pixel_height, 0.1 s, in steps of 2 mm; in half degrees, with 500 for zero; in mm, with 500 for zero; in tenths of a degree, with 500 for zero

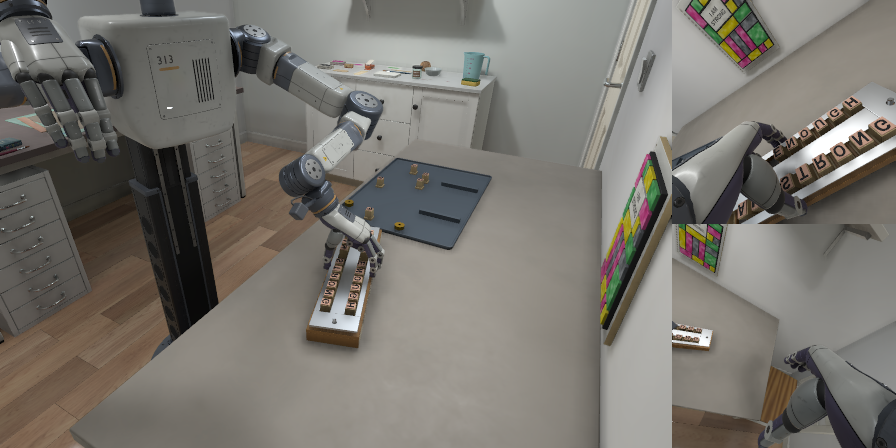R -311 173 511, 0 100 0, 73 0 -69, 96, tips 15 -12 123, 21 106 124, 4 106 125, -13 107 122, -28 104 102. L 35 532 731, 0 100 -2, -98 1 19, 84, tips 15 4 124, 24 -95 125, 7 -95 125, -10 -42 56, -22 -42 51. Base. Camera 1434, 0 50 86, 100 -1 0

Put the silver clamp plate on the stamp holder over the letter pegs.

R087135631 L350260458500500500504t500503500i500497500m500497500r500500500l501500501 B500500500
